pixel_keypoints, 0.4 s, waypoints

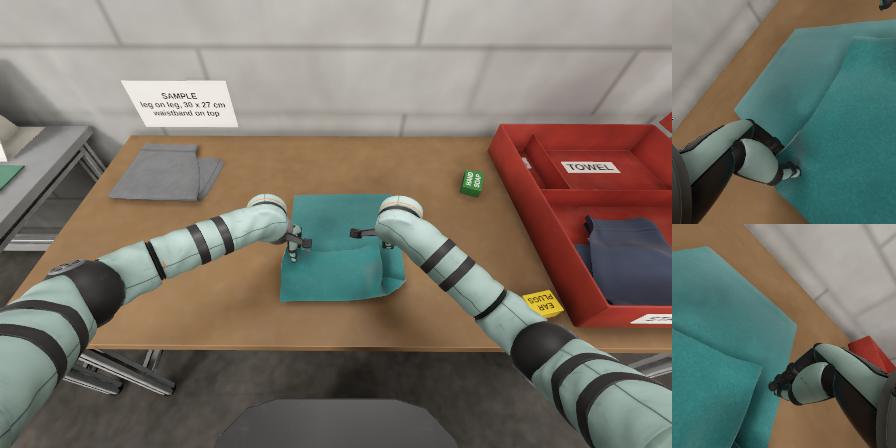R 124 51 728, 0 71 71, 25 -68 69, 0, tips 10 40 103, 20 38 104, 2 44 107. L -102 78 750, 0 82 58, -17 57 -80, 0, tips 14 -30 105, 18 -43 106, 4 -37 104. Base. Head 0 49. Camera 1466, 0 -63 -78

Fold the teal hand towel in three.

R558473497551536492552523501t500484502i501513502m499510501 L453486490456551486459541495t505458473i496527484m501511492 B500499500 E501500
